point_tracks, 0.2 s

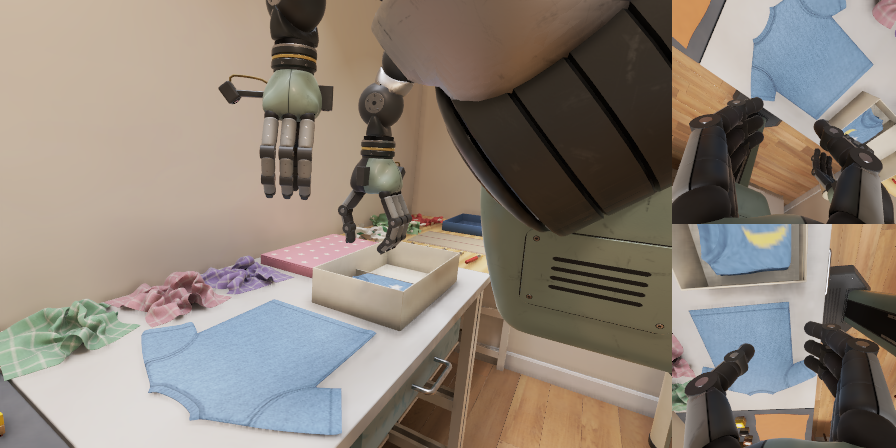R 65 27 682, -5 98 20, 84 15 -53, 58, tips 0 -44 145, 23 31 147, 0 31 147, -23 31 147. L -64 -58 524, -5 98 19, 0 -19 98, 59, tips 0 45 145, 23 -32 147, 0 -32 147, -23 -32 147. Base. Camera 352, 5 -98 -19
0: (375.3, 171.6, 0.657)
1: (352.4, 234.3, 0.702)
2: (390.3, 241.6, 0.661)
3: (0.000, -0.044, 0.145)
4: (0.023, 0.031, 0.147)
5: (0.000, 0.031, 0.147)
6: (-0.023, 0.031, 0.147)
10: (292.2, 92.3, 0.501)
11: (292.6, 179.7, 0.563)
12: (285.8, 184.6, 0.485)
13: (0.000, 0.045, 0.145)
14: (0.023, -0.032, 0.147)
15: (0.000, -0.032, 0.147)
16: (-0.023, -0.032, 0.147)
base: (0.000, 0.000, 0.000)

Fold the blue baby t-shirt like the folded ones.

0: (374.9, 174.9, 0.657)
1: (354.9, 237.9, 0.699)
2: (386.5, 244.2, 0.664)
3: (0.000, -0.034, 0.145)
4: (0.023, 0.026, 0.147)
5: (0.000, 0.026, 0.147)
6: (-0.023, 0.026, 0.147)
10: (295.8, 102.0, 0.491)
11: (292.8, 190.3, 0.546)
12: (292.9, 196.0, 0.482)
13: (0.000, 0.035, 0.145)
14: (0.023, -0.027, 0.147)
15: (0.000, -0.027, 0.147)
16: (-0.023, -0.027, 0.147)
